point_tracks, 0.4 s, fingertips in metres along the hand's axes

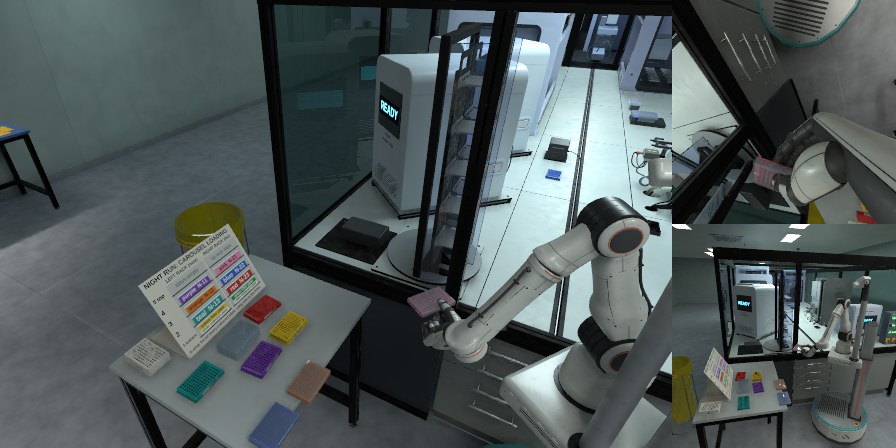R 337 270 1281, -4 -52 85, 2 85 52, 10, tips 21 50 176, 34 81 178, 9 82 177, -15 61 80, -31 60 73. Base. Camera 1094, -1 -85 -53
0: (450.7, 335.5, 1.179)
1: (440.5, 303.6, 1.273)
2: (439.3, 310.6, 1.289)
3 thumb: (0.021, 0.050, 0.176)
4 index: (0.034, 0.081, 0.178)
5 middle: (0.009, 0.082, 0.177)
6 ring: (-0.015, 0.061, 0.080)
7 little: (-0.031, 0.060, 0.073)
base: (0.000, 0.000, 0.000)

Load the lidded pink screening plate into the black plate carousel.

0: (477.9, 318.0, 1.170)
1: (480.0, 289.1, 1.260)
2: (478.9, 293.9, 1.271)
3 thumb: (0.025, 0.077, 0.166)
4 index: (0.031, 0.067, 0.173)
5 middle: (0.008, 0.071, 0.172)
6 ring: (-0.015, 0.062, 0.079)
